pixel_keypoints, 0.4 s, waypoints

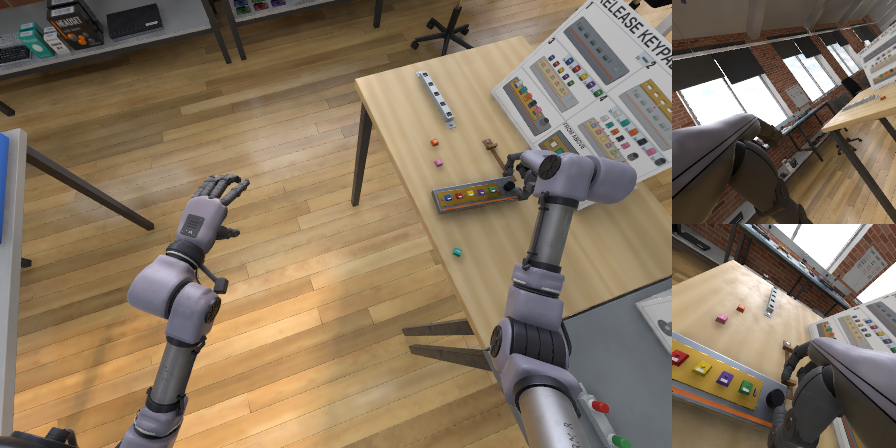R 440 -103 724, 0 36 93, 0 -93 36, 21, tips 14 20 109, 23 69 109, 5 44 66, -12 42 58, -27 39 53. L -212 -34 630, 22 -27 94, -20 93 32, 96, tips 15 12 123, 26 -105 124, 5 -106 125, -16 -106 122, -40 -102 103. Base. Camera 683, 0 -36 -93

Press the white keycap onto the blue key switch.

R711389480679446481676420485t501499499i500504500m500500508r500498507l500499506 L366497500t500500500i500500500m500500500 B500500500
